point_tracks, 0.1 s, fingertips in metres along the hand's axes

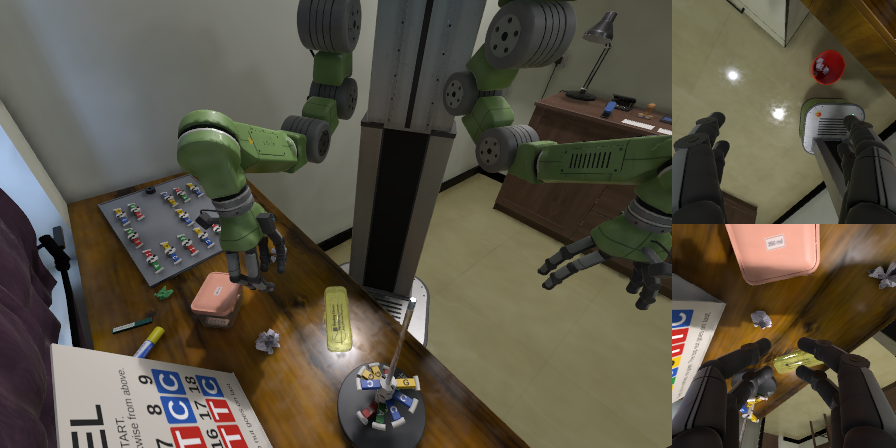R -129 95 567, 19 81 56, 27 -59 76, 29, tips 18 -22 146, 18 23 147, -18 22 146, -18 -21 147. L 466 112 559, -3 78 63, -96 -20 19, 126, tips 18 74 147, 18 -74 147, -18 -74 147, -18 74 147. Base. Camera 579, 3 -78 -63
0: (242.2, 221.6, 0.500)
1: (259.3, 284.1, 0.548)
2: (270.9, 265.3, 0.585)
3 thumb: (0.018, -0.022, 0.146)
4 index: (0.018, 0.023, 0.147)
5 middle: (-0.018, 0.022, 0.146)
6 ring: (-0.018, -0.021, 0.147)
10: (633.1, 235.1, 0.483)
11: (546.9, 275.5, 0.572)
12: (636.8, 294.3, 0.545)
13 thumb: (0.018, 0.074, 0.147)
14 index: (0.018, -0.074, 0.147)
15 middle: (-0.018, -0.074, 0.147)
16 ring: (-0.018, 0.074, 0.147)
base: (0.000, 0.000, 0.000)

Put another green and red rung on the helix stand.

0: (225.2, 201.7, 0.538)
1: (239.4, 261.7, 0.587)
2: (253.7, 245.5, 0.624)
3 thumb: (0.018, -0.023, 0.147)
4 index: (0.018, 0.022, 0.147)
6 ring: (-0.018, -0.023, 0.147)
10: (632.9, 235.0, 0.483)
11: (546.8, 275.6, 0.572)
12: (636.8, 294.3, 0.544)
